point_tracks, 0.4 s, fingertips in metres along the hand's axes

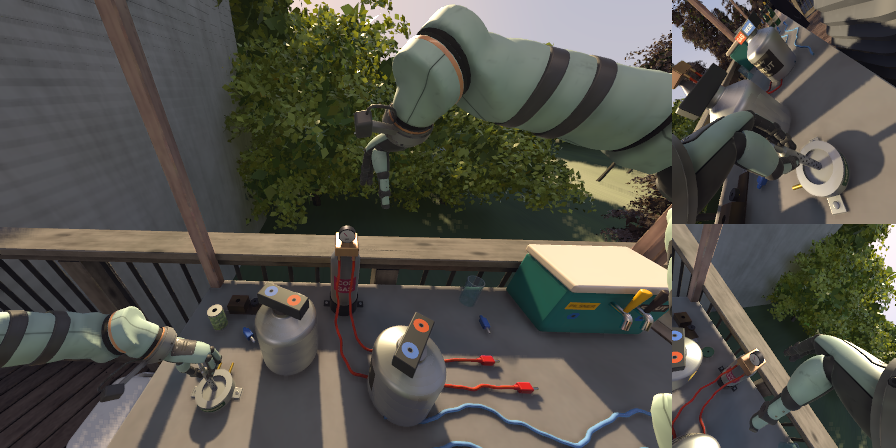R 68 -60 399, -1 85 53, -21 -52 83, 81, tips 13 -10 103, 18 89 104, 3 90 105. L -299 339 512, -1 85 53, -96 14 -25, 5, tips 13 -29 103, 20 -47 105, 5 -47 104. Base. Camera 666, 1 -85 -53
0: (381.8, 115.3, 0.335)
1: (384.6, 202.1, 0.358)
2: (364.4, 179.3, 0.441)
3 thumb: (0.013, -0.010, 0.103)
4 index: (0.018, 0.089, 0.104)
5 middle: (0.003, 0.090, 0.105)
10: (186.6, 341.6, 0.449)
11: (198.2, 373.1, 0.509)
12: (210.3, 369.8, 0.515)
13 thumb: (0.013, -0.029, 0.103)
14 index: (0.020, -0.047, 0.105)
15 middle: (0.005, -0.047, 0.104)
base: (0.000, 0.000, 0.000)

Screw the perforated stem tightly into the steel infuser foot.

0: (382.3, 115.3, 0.336)
1: (384.9, 202.1, 0.358)
2: (364.6, 179.3, 0.441)
10: (186.6, 341.5, 0.448)
11: (202.0, 368.7, 0.517)
12: (206.8, 374.1, 0.507)
13 thumb: (0.014, -0.042, 0.098)
14 index: (0.019, -0.041, 0.102)
15 middle: (0.005, -0.042, 0.102)
